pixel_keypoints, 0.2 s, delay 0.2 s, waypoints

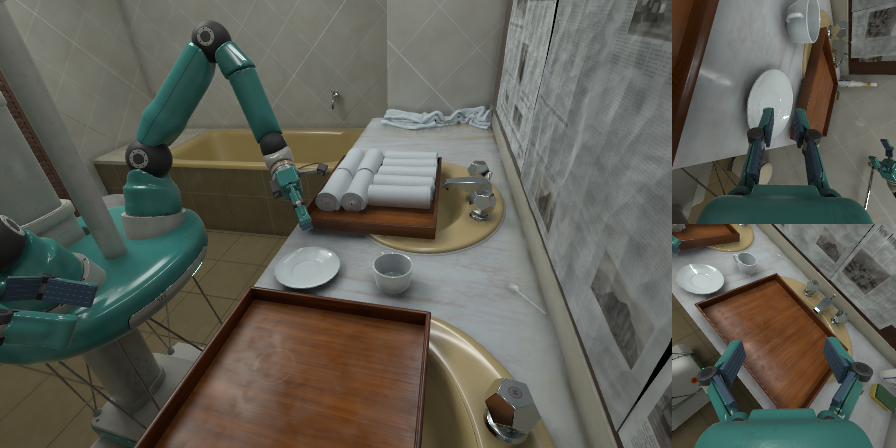R -243 85 332, 84 27 47, 46 9 -88, 96. L -73 -7 797, 38 83 -40, -2 -42 -91, 26. Camera 491, -9 -85 -52

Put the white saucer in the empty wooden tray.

R108596500 L437448544454496545453511540
